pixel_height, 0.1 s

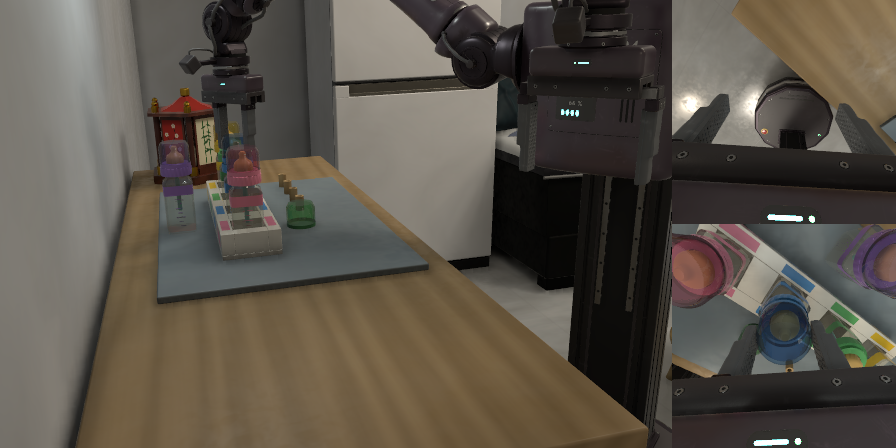R -186 204 1158, 0 100 0, -81 0 59, 53. L 254 154 669, 0 100 0, -77 0 63, 110. Base. Camera 384, -1 30 95, 100 3 0

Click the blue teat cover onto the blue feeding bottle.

R236148169500500500488 L581164230
